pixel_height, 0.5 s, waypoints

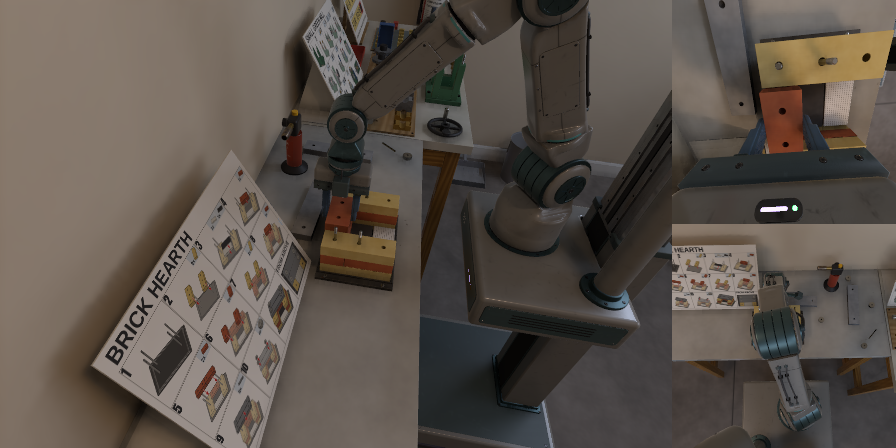R 44 591 674, 0 100 0, 99 0 -16, 48. Base. Camera 683, 4 68 73, 100 -6 0

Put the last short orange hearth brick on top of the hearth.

R339217075500500500490 B500500500
